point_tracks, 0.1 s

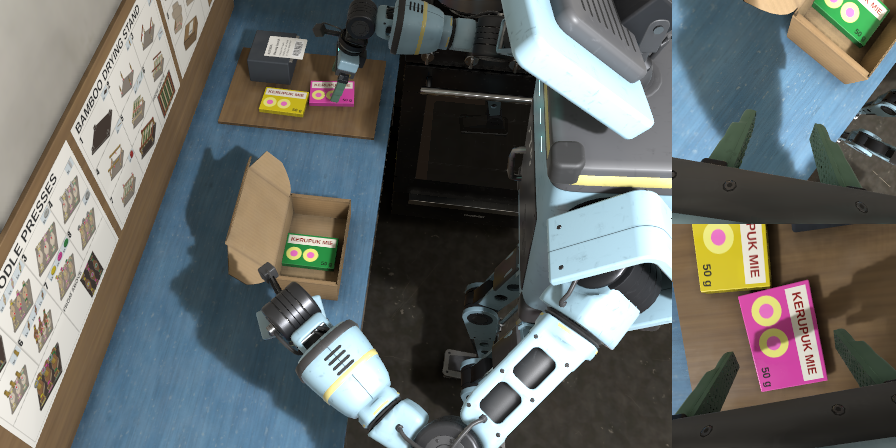R 0 -361 1679, -28 53 80, 3 -83 56, 98. L -82 183 1219, -6 23 97, 96 -26 12, 56. Base. Camera 2048, -1 -56 -83
0: (349.3, 46.4, 1.583)
1: (334.4, 98.0, 1.647)
2: (335.8, 65.3, 1.712)
10: (290.6, 315.7, 1.102)
11: (310.6, 316.0, 1.224)
12: (270.7, 327.3, 1.214)
base: (0.000, 0.000, 0.000)

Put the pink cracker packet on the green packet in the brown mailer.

0: (346.0, 55.1, 1.605)
1: (331.2, 105.6, 1.668)
2: (332.7, 72.8, 1.734)
10: (290.6, 315.7, 1.102)
11: (310.6, 315.9, 1.223)
12: (270.6, 327.3, 1.214)
